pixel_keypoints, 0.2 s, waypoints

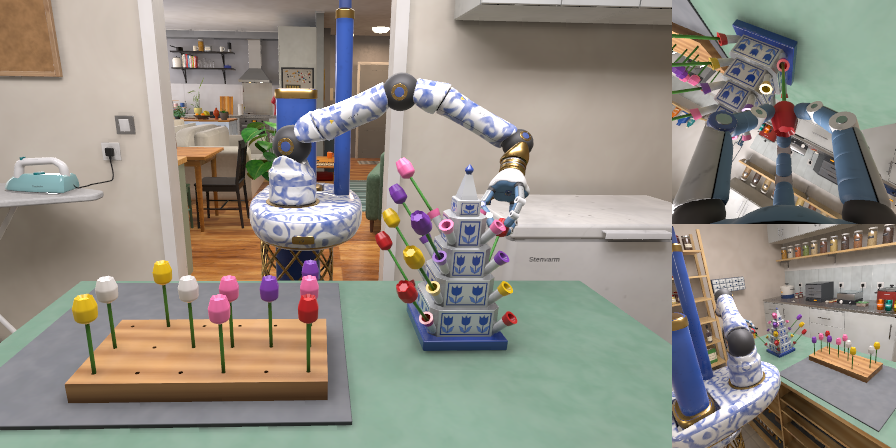R 377 2 955, -34 82 -46, 93 20 -32, 26, tips 0 -20 146, 19 11 147, -18 10 146. Base. Camera 452, 1 -96 -28

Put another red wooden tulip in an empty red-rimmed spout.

R669458502653515496667520501t500508497i488493495m511494495 B500500501
